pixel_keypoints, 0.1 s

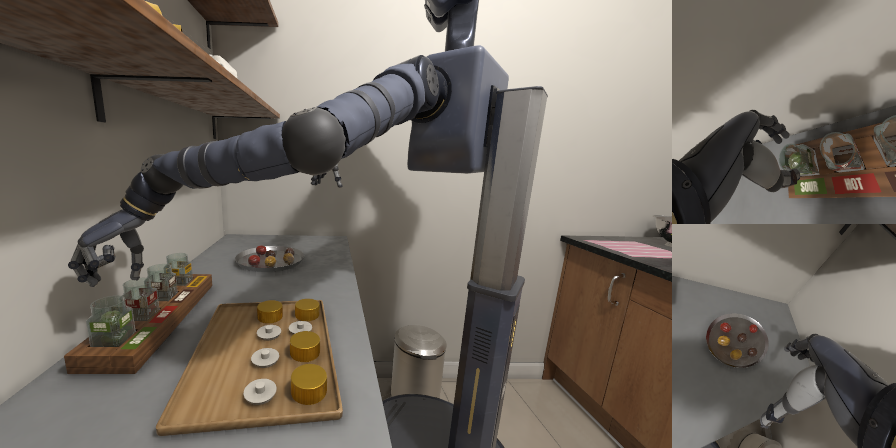R -33 -142 1040, -2 98 22, -78 -16 61, 96, tips 15 -12 123, 21 106 124, 4 106 125, -13 107 122, -28 104 102. L -428 99 581, -2 98 22, 94 -5 33, 50, tips 15 -14 124, 24 -79 126, 6 -78 125, -10 -41 59, -22 -41 53. Base. Camera 395, 2 -98 -22

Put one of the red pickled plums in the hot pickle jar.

R490384501503439501477436501 L296470585324552581282557581t500502500i500499500m500498500r500501505l500500503 B500500500
